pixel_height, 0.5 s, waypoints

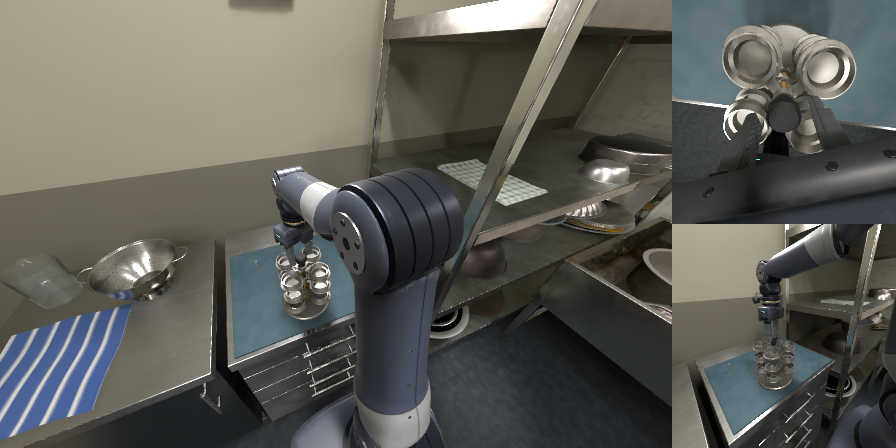R -100 456 448, 0 100 -1, 67 0 74, 50. Base. Camera 671, 0 61 79, 100 0 0

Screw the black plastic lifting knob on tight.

R301247274500499500521 B500500500
